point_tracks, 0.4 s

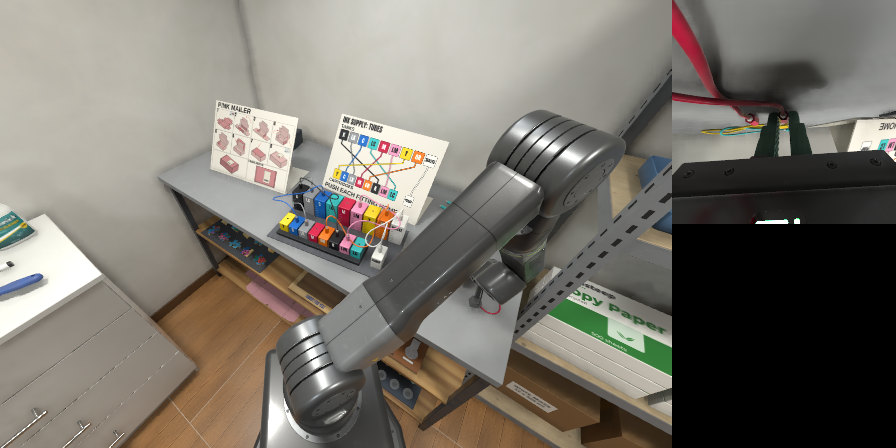R 407 106 830, 12 -15 98, -99 -11 11, 11. Base. Head -7 44. Camera 672, 0 -71 -70
0: (479.1, 268.5, 0.712)
1: (468.4, 257.1, 0.828)
2: (458.3, 255.9, 0.831)
base: (0.000, 0.000, 0.000)
head: (-0.120, 0.774)

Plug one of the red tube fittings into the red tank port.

0: (480.4, 266.6, 0.706)
1: (467.8, 255.1, 0.822)
2: (461.2, 254.4, 0.824)
